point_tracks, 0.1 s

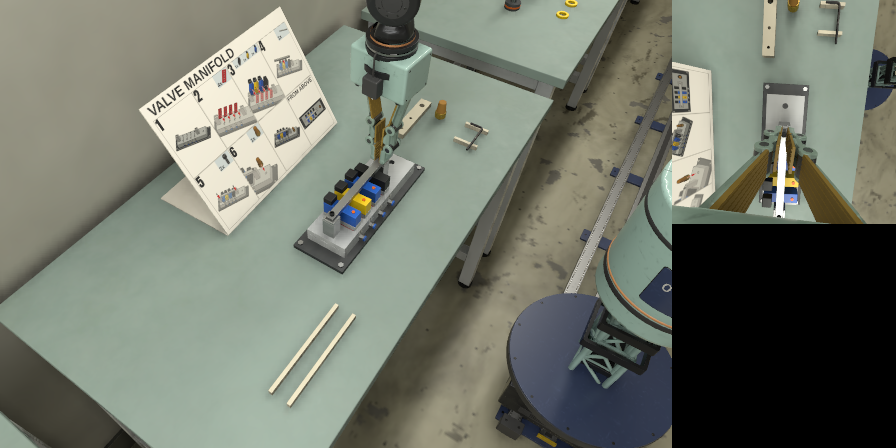R 95 -153 1066, 0 62 78, 78 48 -39, 9. Camera 1733, 0 -63 -78
0: (385.3, 101.8, 0.972)
1: (375.3, 145.9, 1.071)
2: (386.6, 151.8, 1.060)

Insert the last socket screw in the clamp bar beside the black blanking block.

0: (385.2, 102.2, 0.973)
1: (378.1, 146.3, 1.072)
2: (383.6, 152.1, 1.061)
